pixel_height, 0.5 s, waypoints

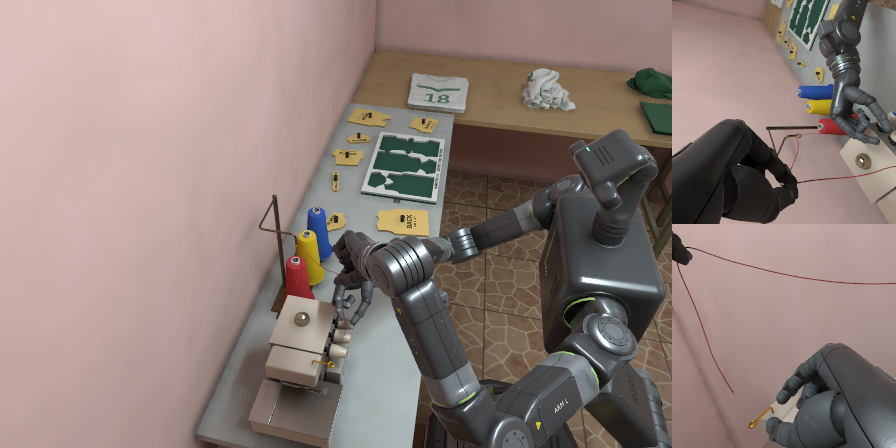R 21 869 660, -22 34 -91, -91 -40 8, 6, tips 15 32 124, 15 62 125, 7 43 74, -10 40 66, -21 39 59. L 4 665 595, -60 79 13, -21 0 -98, 0, tips 15 -42 124, 18 -51 126, 6 -45 63, -10 -43 56, -22 -42 51. Base. Camera 1127, 0 67 74, 100 1 0

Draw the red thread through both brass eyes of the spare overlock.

R347316258500500500501t500500500i500501500m500500500r500500500l500500500 L339276462t501491497i501509496m500501501r500501501l501501500 B500500500
